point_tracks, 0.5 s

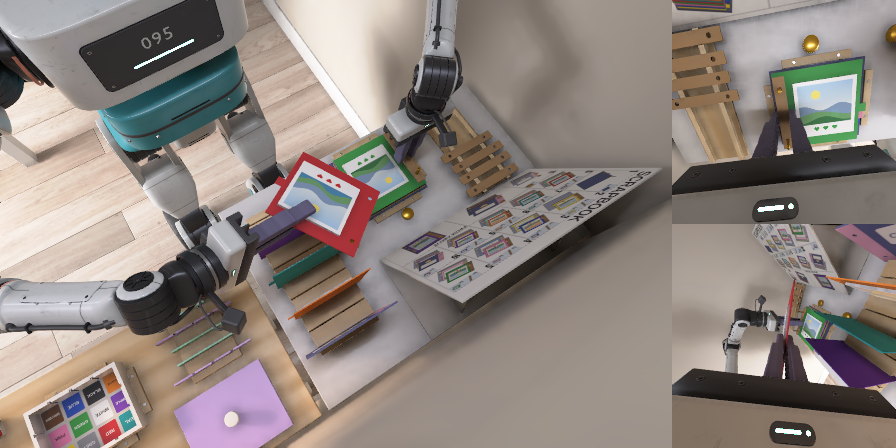R -50 -19 654, 69 -44 57, -31 53 79, 5. L 153 -156 926, -4 32 95, -85 48 -20, 19. Base. Camera 859, 4 -33 -94
0: (240.9, 247.5, 0.586)
1: (305.5, 206.5, 0.645)
2: (301.5, 215.3, 0.664)
10: (415.8, 123.3, 0.813)
11: (396.6, 156.9, 0.922)
12: (410.8, 149.0, 0.930)
base: (0.000, 0.000, 0.000)

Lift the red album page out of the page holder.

0: (240.7, 247.4, 0.586)
1: (305.0, 207.4, 0.646)
2: (301.8, 214.4, 0.662)
10: (415.5, 124.2, 0.815)
11: (393.5, 159.1, 0.923)
12: (413.3, 148.2, 0.934)
